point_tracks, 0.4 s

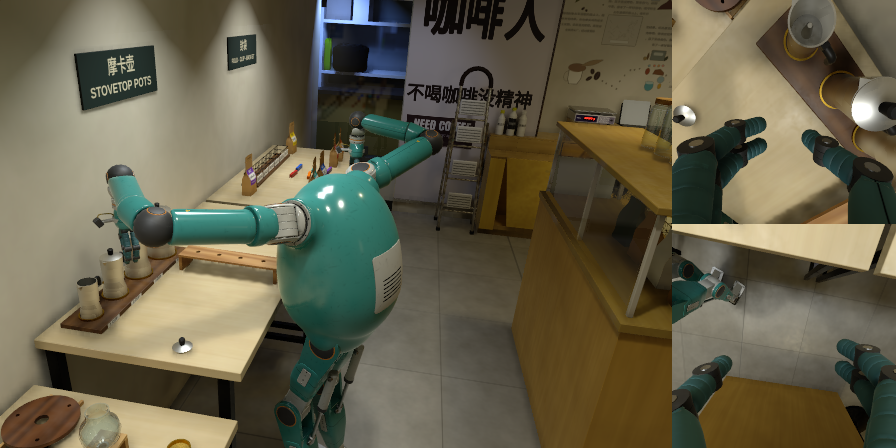R 77 -187 2061, -4 92 39, -6 -39 92, 100, tips 0 -60 145, 12 58 146, -12 58 147. L -604 91 1475, -5 93 36, -58 -31 75, 33, tips 0 26 146, 12 -25 147, -12 -24 147. Base. Camera 1734, 5 -92 -39
0: (355.5, 148.1, 2.015)
1: (355.4, 181.6, 2.006)
2: (352.7, 172.6, 2.116)
3: (0.000, -0.060, 0.145)
4: (0.012, 0.058, 0.146)
5: (-0.012, 0.058, 0.147)
10: (123.6, 215.5, 1.432)
11: (125.2, 250.9, 1.495)
12: (130.3, 257.5, 1.455)
13: (0.000, 0.026, 0.146)
14: (0.012, -0.025, 0.147)
15: (-0.012, -0.024, 0.147)
base: (0.000, 0.000, 0.000)

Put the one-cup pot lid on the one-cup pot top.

0: (355.6, 148.1, 2.014)
1: (355.4, 181.6, 2.005)
2: (352.7, 172.5, 2.117)
3: (0.000, -0.060, 0.146)
5: (-0.012, 0.058, 0.146)
10: (142.7, 237.3, 1.386)
11: (143.4, 272.9, 1.449)
12: (150.5, 280.0, 1.411)
